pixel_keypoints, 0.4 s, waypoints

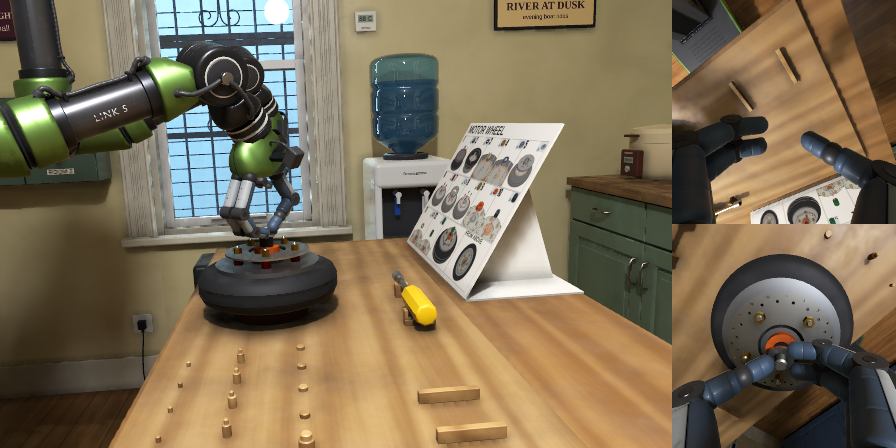R -102 18 798, 5 98 18, -62 17 -77, 12, tips 0 -18 129, 12 11 131, -12 12 131. L -129 -74 1127, 4 98 18, 53 -17 83, 30, tips 0 24 129, 12 -23 131, -12 -23 131. Base. Camera 284, -4 -98 -18

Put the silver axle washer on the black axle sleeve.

R420359468441485480411494458t500490500i500515500m500514500 L432382422449476421422481427t500501500i500499500m500499500 B500500500
